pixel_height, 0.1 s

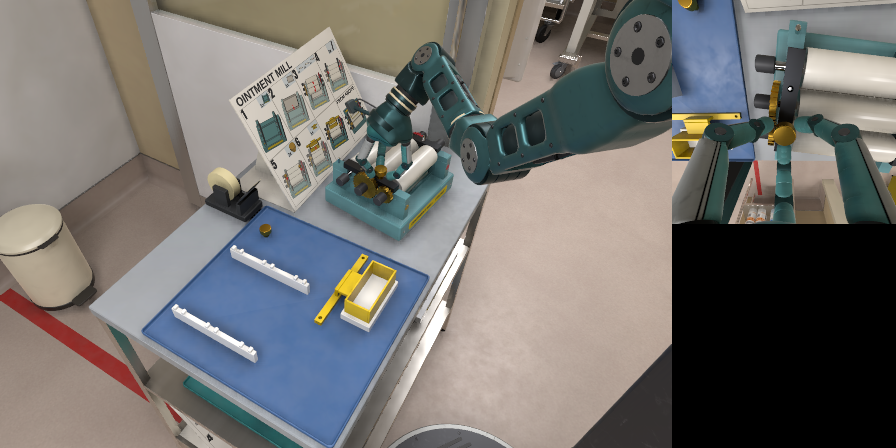R 98 666 812, -9 100 1, 88 7 47, 29, tips 0 -23 152, 20 11 152, -20 12 152. Base. Camera 825, 0 72 70, 100 0 0

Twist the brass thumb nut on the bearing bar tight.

R379168160500492500494t500502500i497498501m503498501 B500500500
